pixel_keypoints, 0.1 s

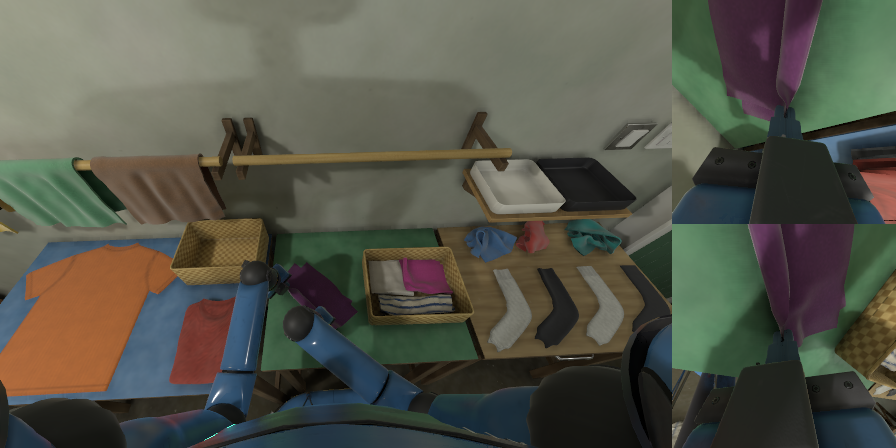R -31 315 785, 23 40 88, 66 -74 16, 3. L -175 205 873, 14 33 93, -66 74 -16, 3. Base. Head -3 52. Camera 1626, 0 -62 -78

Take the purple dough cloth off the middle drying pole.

R475655503484663502490650504 L434587502442599501449587503 B500500500
